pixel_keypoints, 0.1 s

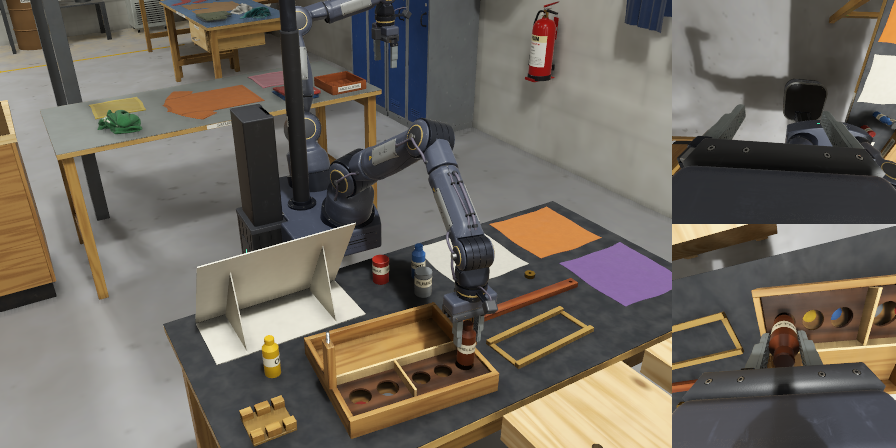R 297 257 1463, 4 88 48, -93 20 -30, 39. L 170 -564 2231, 4 88 48, 40 42 -81, 110. Base. Camera 1060, -4 -88 -48

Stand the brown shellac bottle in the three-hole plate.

R632605501639665500619674502 L548202500557261500540249500 B500500500
